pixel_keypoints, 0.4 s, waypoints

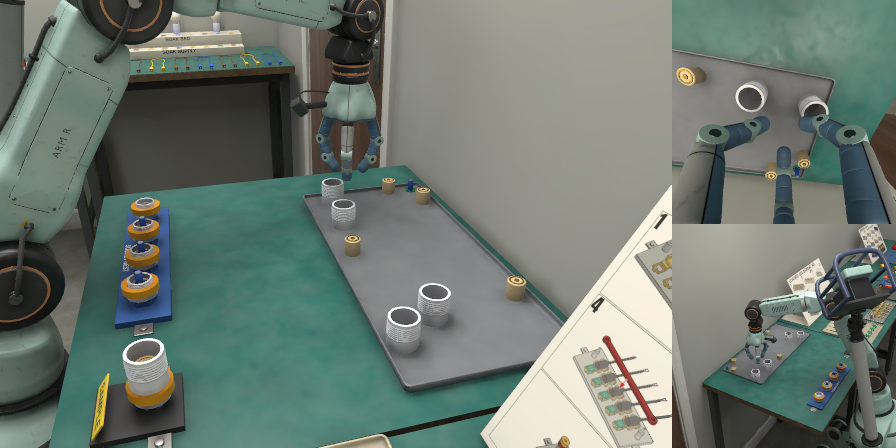R 21 -99 958, -2 89 46, 8 -46 88, 39, tips 0 -27 146, 24 14 146, -24 13 146. Base. Camera 444, 0 -89 -46

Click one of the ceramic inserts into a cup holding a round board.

R557312589554414590552398581t500500500i500500500m500501500 B500500500
